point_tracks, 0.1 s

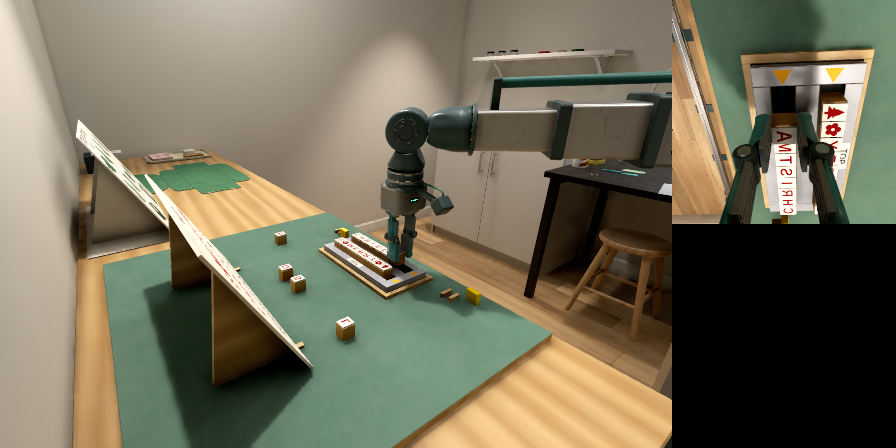R 123 51 683, 1 93 38, -83 21 -51, 21. Base. Camera 370, -1 -93 -38
0: (403.0, 189.9, 0.638)
1: (406.7, 247.0, 0.694)
2: (390.9, 252.4, 0.673)
base: (0.000, 0.000, 0.000)

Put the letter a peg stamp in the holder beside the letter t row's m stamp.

0: (401.9, 192.8, 0.641)
1: (403.9, 250.0, 0.695)
2: (391.6, 254.2, 0.679)
